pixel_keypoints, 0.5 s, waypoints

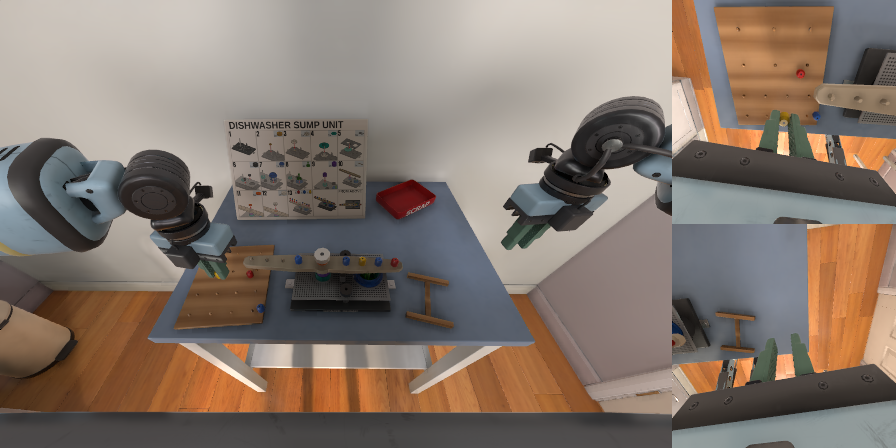R 342 33 424, 0 70 72, 99 -8 8, 21. L -234 93 443, -1 70 72, 99 12 -11, 14. Base. Head 0 46. Camera 490, 0 -69 -72

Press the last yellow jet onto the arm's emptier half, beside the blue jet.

R725450499668526500688523501 L422470496443541498430537497 E500500
